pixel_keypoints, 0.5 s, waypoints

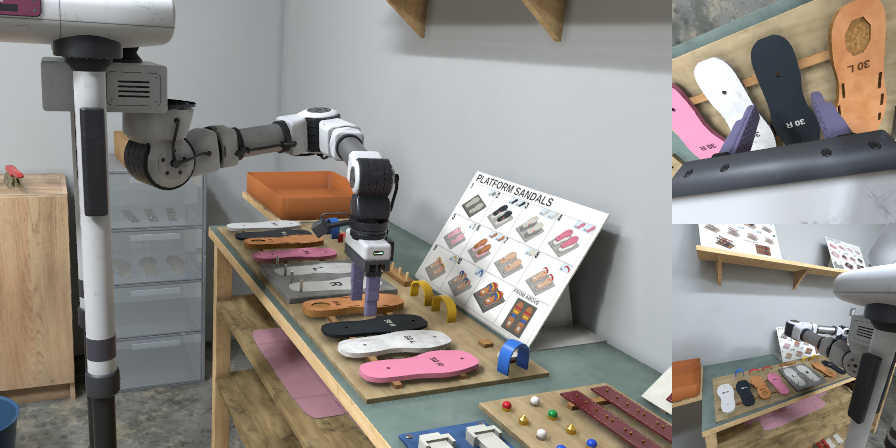R 49 137 1248, -6 97 25, -29 -26 92, 66. Base. Camera 508, 6 -97 -25

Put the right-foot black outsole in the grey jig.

R532550510536658512520633506 B499500500
